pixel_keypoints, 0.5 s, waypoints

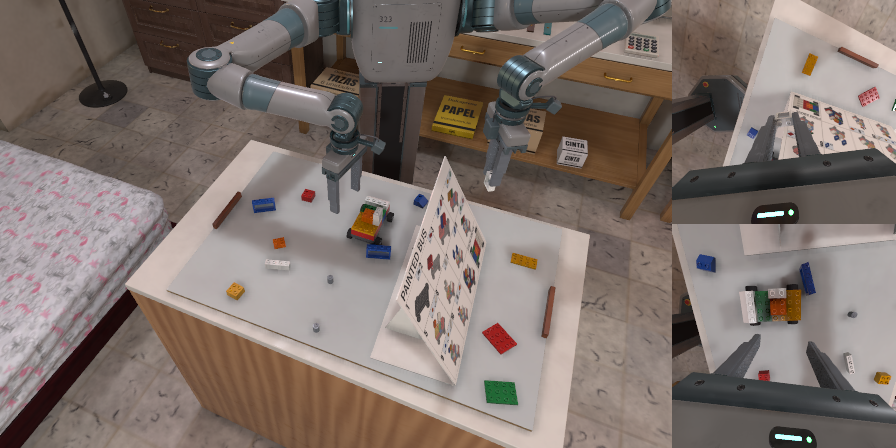R 24 -70 1239, 2 67 75, -56 62 -54, 86. L 373 -116 1136, 2 67 74, 12 74 -67, 31. Base. Camera 1876, -2 -66 -75

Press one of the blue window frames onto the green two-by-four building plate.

R456403545477445530442463554 L616354571608419570609403562 B500500500
